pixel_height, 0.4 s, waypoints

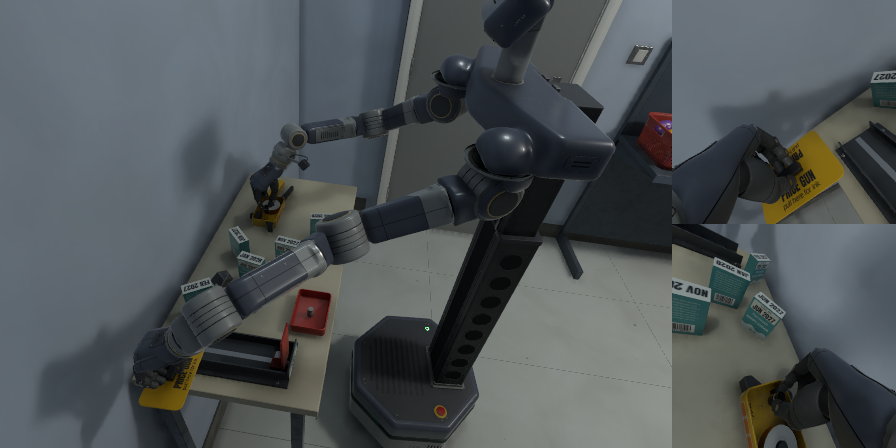R -172 770 981, 0 100 0, -80 0 -60, 1, tips 15 36 124, 15 60 126, 7 45 64, -10 41 57, -22 42 52. L -258 686 373, 1 100 0, 99 -1 -14, 10, tips 15 -37 125, 22 -61 125, 4 -61 125, -12 -56 122, -28 -58 109. Base. Camera 844, 4 65 76, 100 -7 0

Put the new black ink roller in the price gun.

R266205070500500500499t501509497i501491497m500500500r500500500l500500500 L172365160500500500490t502489497i499507498m500504498r500500500l500500500 B500500500
